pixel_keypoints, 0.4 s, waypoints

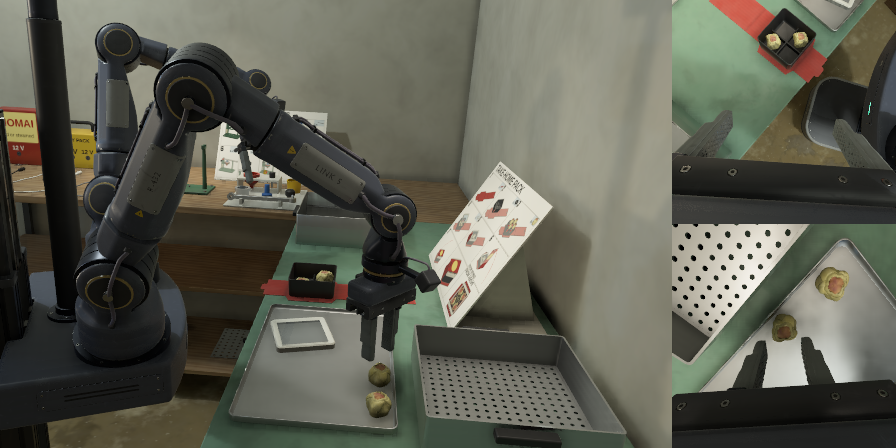R 67 194 866, -5 95 30, -71 18 -68, 37. L -150 -115 1309, 21 97 -11, -84 12 -53, 110. Base. Camera 507, 5 -95 -30

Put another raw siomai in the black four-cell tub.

R545602510551697509528714510 L427355500411430501460424501 B500500500
